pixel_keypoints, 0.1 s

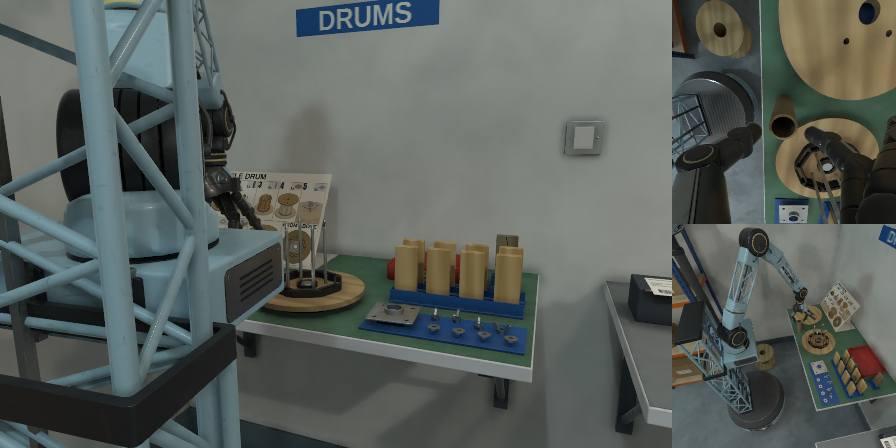R -270 43 1126, 2 98 19, 40 -18 90, 56, tips 0 -41 176, 30 125 157, 0 38 178, -30 125 157. Base. Camera 1231, -1 -98 -20

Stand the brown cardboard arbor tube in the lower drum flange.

R379463503373545507390535499t500505500i500500500m500495500r500500500 B500500500
